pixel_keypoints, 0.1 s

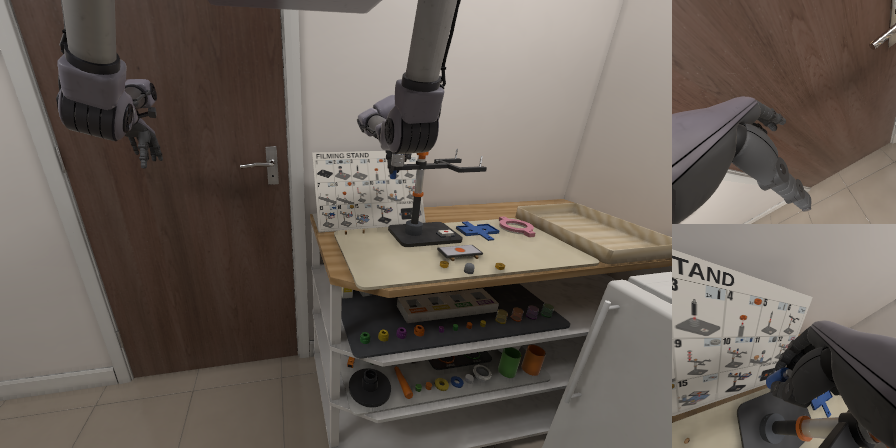R 201 -192 1090, -1 92 38, 56 -31 77, 15, tips 15 30 124, 22 59 125, 5 59 125, -12 43 55, -28 40 51. L -581 -199 981, -1 92 38, 18 38 -91, 96, tips 15 12 123, 26 -105 124, 5 -106 125, -16 -106 122, -40 -102 103. Base. Camera 471, 1 -92 -38

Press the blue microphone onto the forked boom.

R574343484569398489571396479t501516495i499492497m500493497r500500500l500500500 L306344500 B500500500
